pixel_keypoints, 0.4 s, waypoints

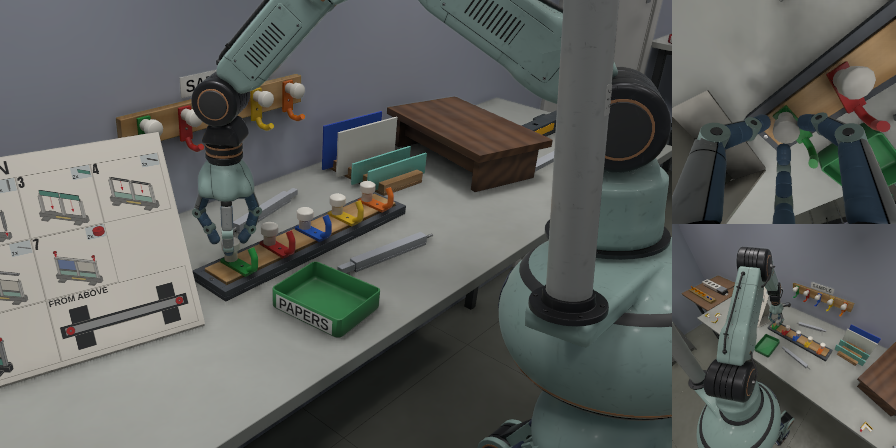R -183 27 1196, -3 88 47, 93 20 -32, 37, tips 0 -26 146, 23 13 146, -23 13 146. Base. Camera 662, 4 -88 -47

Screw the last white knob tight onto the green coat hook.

R389427501381519499404527502t500506500i496498500m504498500 B500500500
